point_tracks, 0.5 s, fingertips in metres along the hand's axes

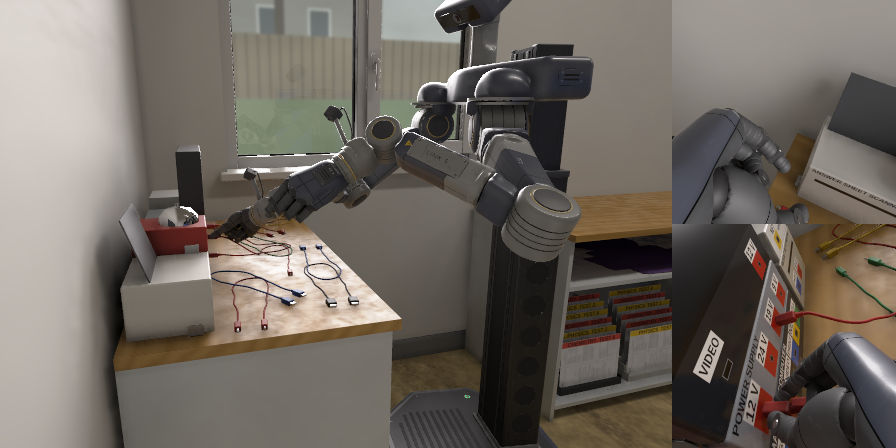R -326 29 1233, -85 52 -7, -13 -7 99, 0, tips 14 39 123, 16 60 126, 6 45 63, -10 43 56, -22 42 51. L -107 -25 865, -61 57 55, 56 -19 81, 18, tips 15 -24 124, 16 -70 125, 6 -43 75, -10 -40 66, -22 -39 60. Base. Camera 1175, 0 -97 -23
0: (252.1, 210.8, 1.241)
1: (212.8, 234.2, 1.223)
2: (213.9, 233.5, 1.243)
3 thumb: (0.014, 0.039, 0.123)
4 index: (0.016, 0.060, 0.126)
5 middle: (0.006, 0.045, 0.063)
6 ring: (-0.010, 0.043, 0.056)
7 little: (-0.022, 0.042, 0.051)
10: (315.6, 168.9, 0.799)
11: (284.8, 208.0, 0.880)
12: (271.5, 211.3, 0.849)
13 thumb: (0.015, -0.024, 0.124)
14 index: (0.016, -0.070, 0.125)
15 middle: (0.006, -0.043, 0.075)
16 ring: (-0.010, -0.040, 0.066)
17 little: (-0.022, -0.039, 0.060)
base: (0.000, 0.000, 0.000)

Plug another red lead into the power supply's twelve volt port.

0: (248.6, 213.6, 1.233)
1: (207.5, 234.6, 1.214)
2: (208.8, 234.2, 1.234)
3 thumb: (0.019, 0.074, 0.104)
4 index: (0.024, 0.021, 0.103)
6 ring: (-0.010, 0.044, 0.056)
7 little: (-0.021, 0.042, 0.051)
10: (315.1, 169.3, 0.798)
11: (284.4, 208.4, 0.880)
12: (271.0, 211.7, 0.849)
13 thumb: (0.015, -0.023, 0.124)
14 index: (0.015, -0.070, 0.125)
17 little: (-0.021, -0.039, 0.060)
